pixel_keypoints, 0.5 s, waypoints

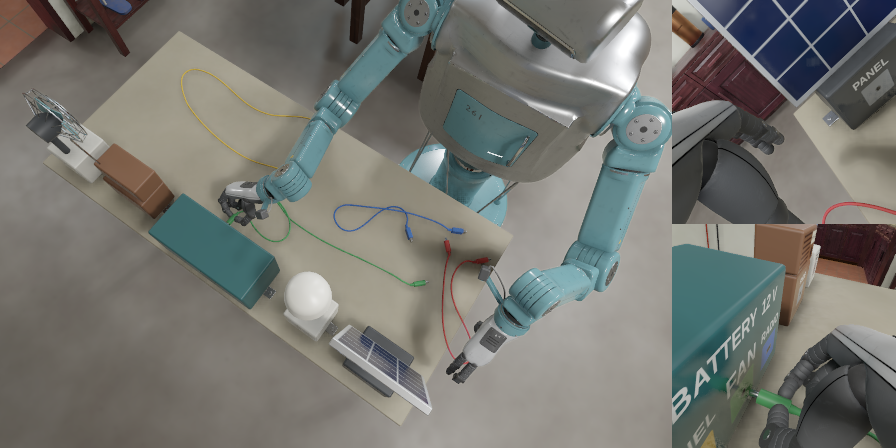R -254 -13 1118, -35 68 64, -79 -58 20, 1, tips 18 34 107, 19 56 108, 6 45 62. L 272 259 942, -1 34 94, 57 -77 29, 96, tips 15 12 123, 21 -106 124, 4 -106 125. Base. Camera 1841, 1 -34 -94

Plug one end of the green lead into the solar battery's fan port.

R407438500399495501395490500t500506497i501494496m500500500 B500500500
